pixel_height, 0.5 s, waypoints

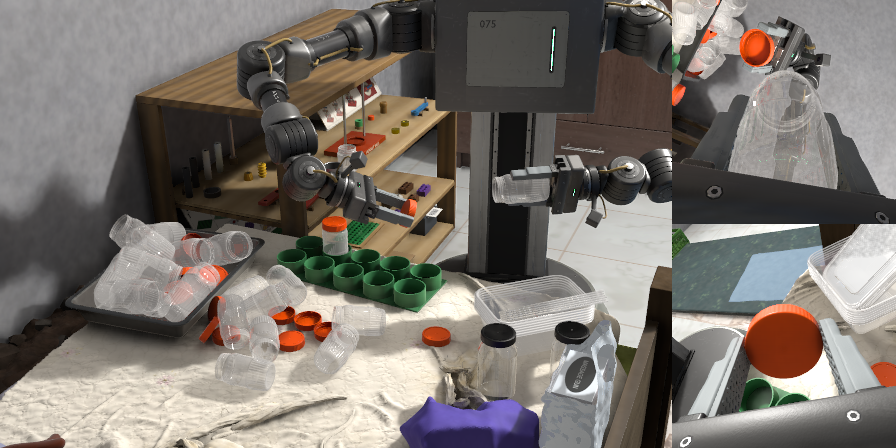R 101 696 1469, 91 41 5, 2 8 -100, 54. L 314 655 1470, -100 0 -6, 2 -96 -29, 53. Base. Camera 923, -2 44 90, 100 5 0

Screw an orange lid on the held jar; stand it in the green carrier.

R428196261470491468490 L505188267500500500491 B500500500
